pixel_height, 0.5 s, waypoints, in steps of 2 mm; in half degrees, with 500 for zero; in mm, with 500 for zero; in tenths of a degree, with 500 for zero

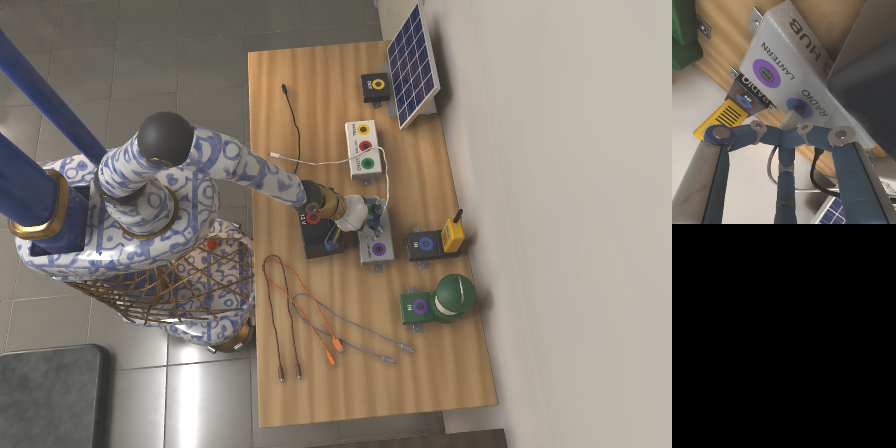R 80 1158 476, 66 75 6, -30 19 93, 0, tips 0 -9 133, 4 2 132, -7 7 133. Base. Camera 2034, -2 93 38, 100 2 0

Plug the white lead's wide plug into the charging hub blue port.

R376222437500499500504t500515489i484491486m516487485 B500500500
